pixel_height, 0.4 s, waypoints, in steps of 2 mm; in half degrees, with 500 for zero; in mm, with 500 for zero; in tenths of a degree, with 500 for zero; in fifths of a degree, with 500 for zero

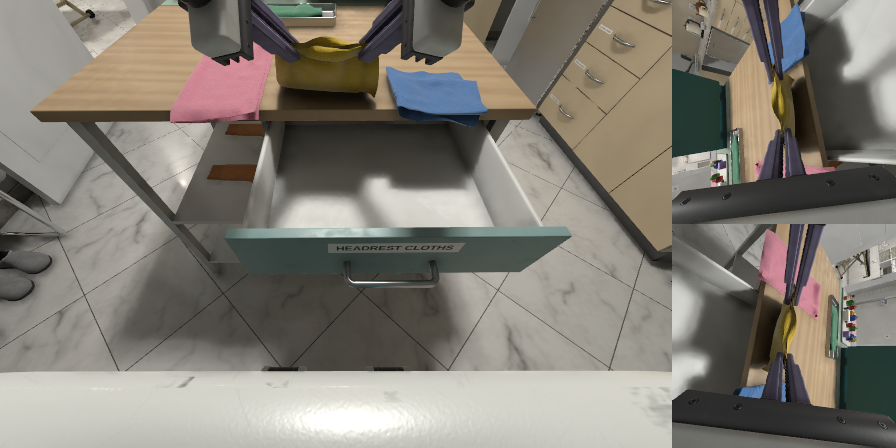R 51 166 456, -38 65 66, 0 -71 70, 6. L -73 167 455, 37 65 66, 0 71 -70, 5. Base. Head 0 55. Camera 1088, 0 82 57, 100 0 0

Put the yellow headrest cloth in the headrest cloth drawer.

R374034473482500500501 L289035472482499500495 B500500500
